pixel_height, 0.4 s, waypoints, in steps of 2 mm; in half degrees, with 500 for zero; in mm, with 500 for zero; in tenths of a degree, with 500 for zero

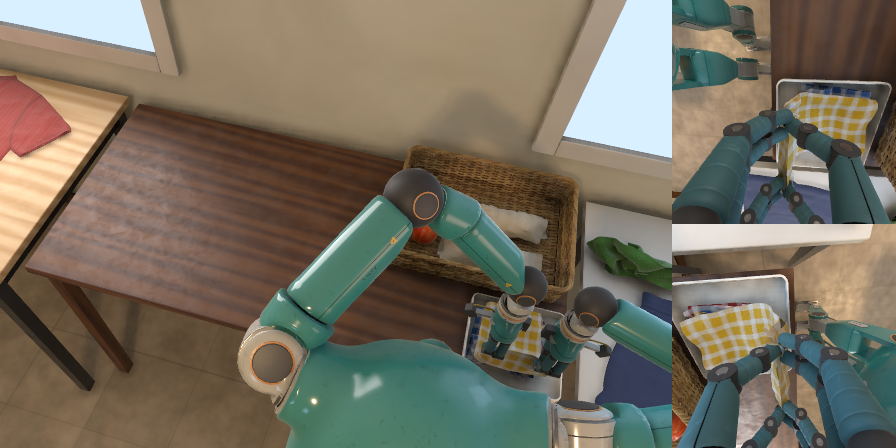R 449 1142 465, -10 99 -5, -29 -7 -95, 0, tips 0 -12 145, 12 2 146, -12 2 147. L 344 1136 499, -5 100 -6, 30 7 95, 0, tips 0 11 144, 12 1 145, -12 -2 146. Base. Camera 2050, 1 81 58, 100 -2 0

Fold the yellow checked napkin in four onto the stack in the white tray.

R542363453t500506498i500497498m500496498 L490346456500500500500t500496498i500501499m500504498 B500500500
